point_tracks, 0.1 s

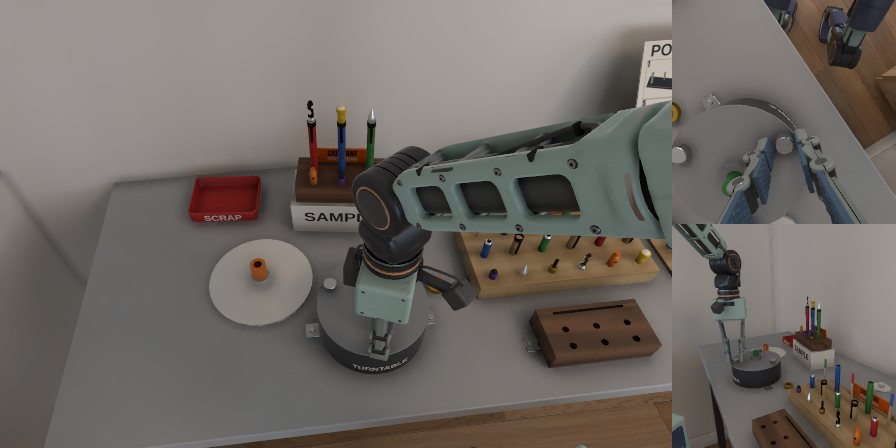R 63 152 663, 2 65 76, -25 74 -63, 27. Base. Camera 695, -2 -65 -76
0: (386.8, 286.1, 0.572)
1: (384.2, 319.9, 0.678)
2: (377.7, 350.5, 0.648)
base: (0.000, 0.000, 0.000)

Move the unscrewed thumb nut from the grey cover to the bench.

0: (386.9, 286.1, 0.572)
1: (383.1, 324.8, 0.673)
2: (379.0, 345.1, 0.653)
